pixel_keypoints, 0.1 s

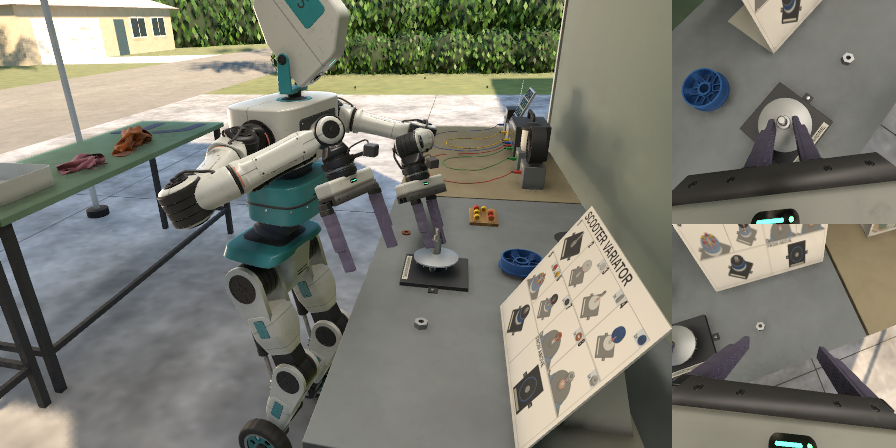R 71 59 951, 35 93 10, -67 32 -67, 126. L 257 46 1212, 27 96 1, -84 24 -49, 31. Base. Camera 625, -3 -92 -40

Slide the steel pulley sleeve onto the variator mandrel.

R514460500 L585458500589530498605520502 B500500500
